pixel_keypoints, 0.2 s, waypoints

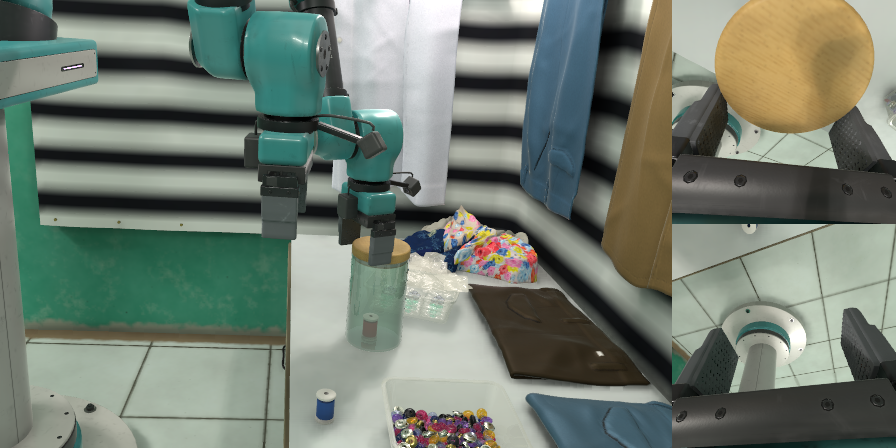R -60 -12 787, -5 95 31, -6 31 -95, 94. L 47 38 1107, -6 95 31, 46 30 -83, 92. Camera 557, 6 -95 -31

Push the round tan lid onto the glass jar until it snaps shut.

R452334500 L532431502542550506512520497
